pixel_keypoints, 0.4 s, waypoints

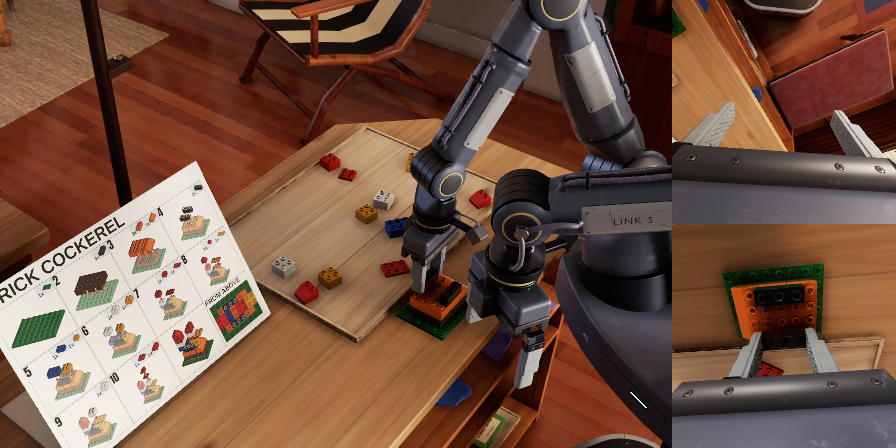R 158 91 1489, -1 77 63, -60 50 -62, 47. L 208 154 1099, -1 77 64, 38 59 -71, 110. Base. Camera 1084, 1 -77 -64

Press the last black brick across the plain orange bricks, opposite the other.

R595507507598572504580599508 L673575500687732500635628500 B500500500
